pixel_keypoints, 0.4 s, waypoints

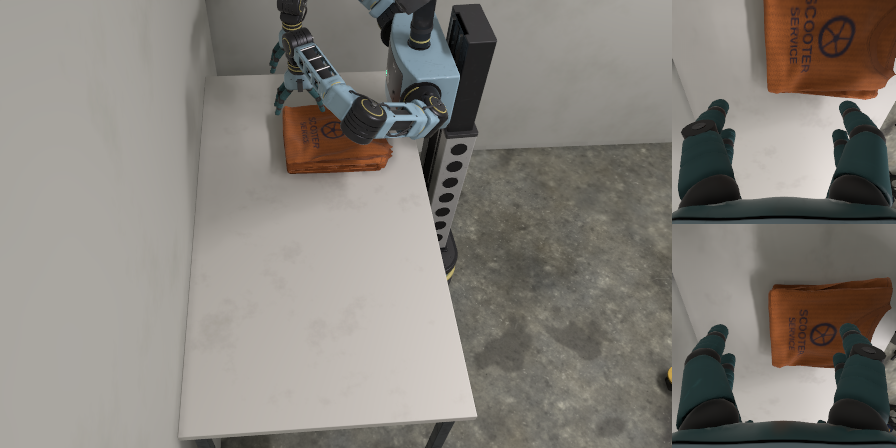R -134 -501 1917, -3 61 79, 99 -9 10, 112, tips 18 -66 131, 19 66 131, -19 66 131, -19 -67 131. L -108 -351 1803, -3 61 79, 99 -9 10, 112, tips 18 66 131, 19 -66 131, -19 -66 131, -19 66 131. Base. Camera 1492, 3 -61 -79

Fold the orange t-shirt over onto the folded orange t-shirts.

R455213500t500500500i500500500m500499500r500500500 L461274500t500500500i500501500m500500500r500500500 B484500500
